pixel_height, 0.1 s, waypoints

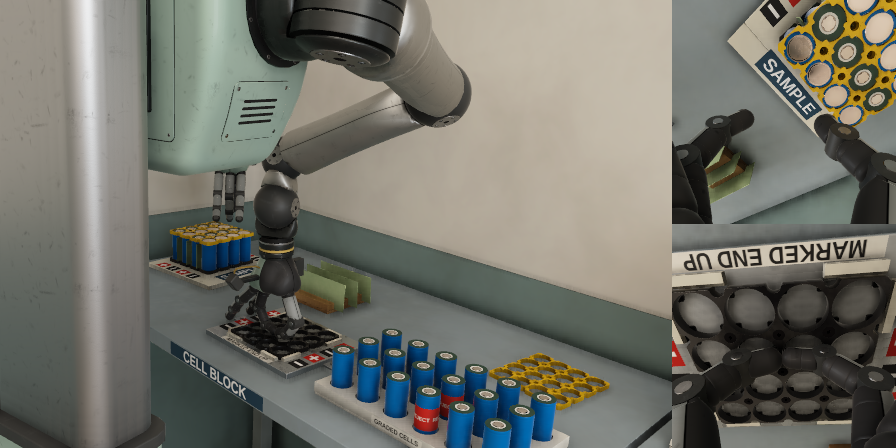R -79 495 1134, 3 100 0, -70 2 72, 0, tips 0 -11 129, 23 105 127, 0 6 130, -23 103 128. L -210 355 1471, 0 100 0, -9 0 100, 47, tips 0 34 145, 23 -100 132, 0 -32 147, -23 -100 132. Base. Camera 511, 1 25 97, 100 -5 0

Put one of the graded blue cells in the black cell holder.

R275335016500500500520t500490500i500499502m500513500r500500501 L229209156500500500499t500500500i500498498m500500500r500498498 B500500500
